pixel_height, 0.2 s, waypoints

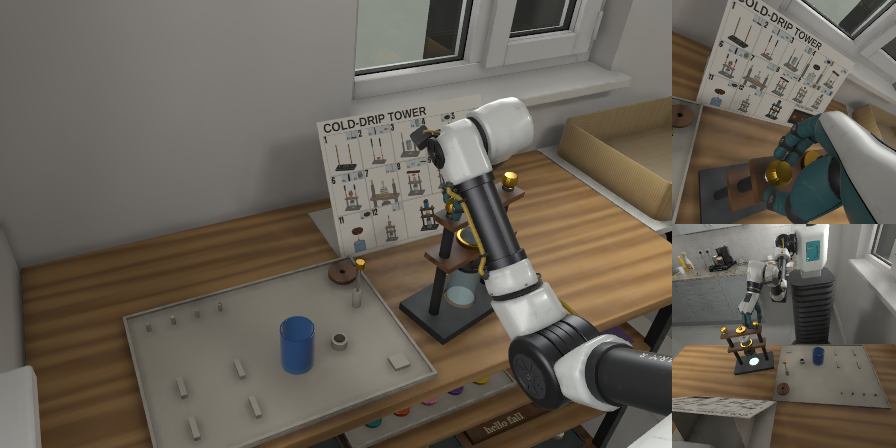R 219 550 806, 0 100 0, 0 0 100, 31, tips 16 23 124, 24 69 125, 6 69 125, -10 42 56, -22 42 51. Base. Camera 825, 2 60 80, 100 -4 0

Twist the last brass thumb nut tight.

R454203275500441500502i500501500m500503500r500499506l501498505 B500500500
